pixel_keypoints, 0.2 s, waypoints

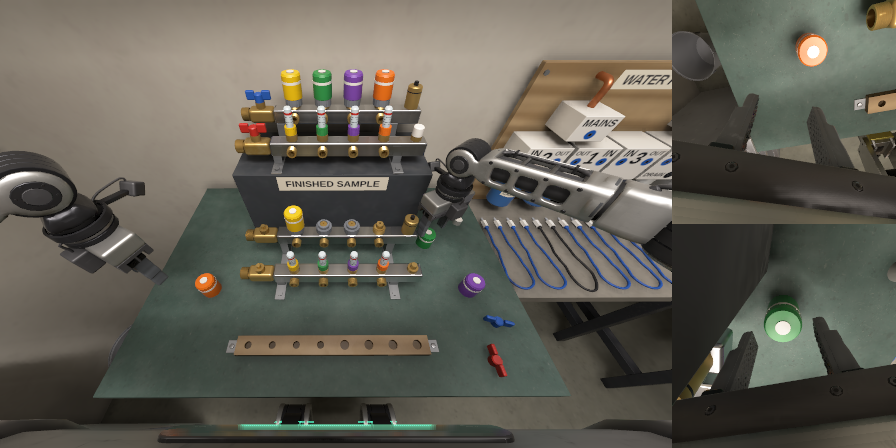R 251 8 588, 0 64 77, 90 -33 27, 57. L -352 88 419, 0 64 77, 91 32 -27, 51. Base. Head 0 50. Camera 1330, 0 -64 -77

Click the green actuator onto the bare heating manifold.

R608462533579517528602503527 L259510501 B500500500 E500499
